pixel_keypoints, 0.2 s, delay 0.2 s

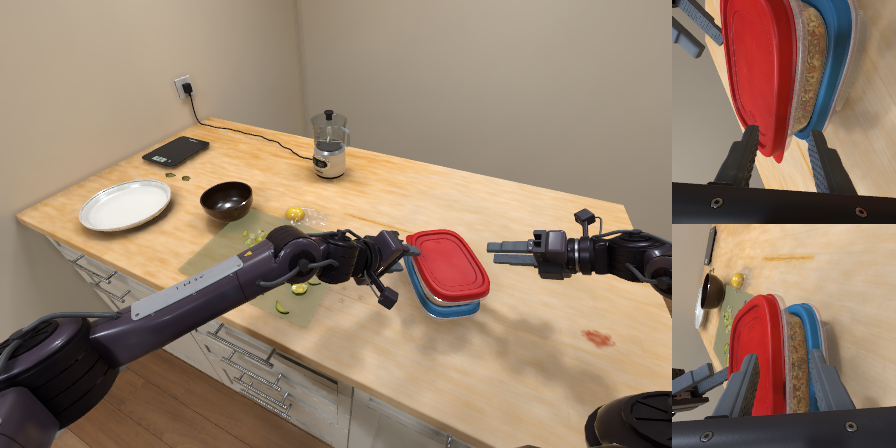R 342 63 627, -73 4 68, 60 52 61, 42. L 146 74 618, 71 9 69, -56 67 49, 42. Camera 594, 0 -75 -66

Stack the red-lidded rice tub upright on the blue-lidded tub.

R757612406674588447686599444 L510551451
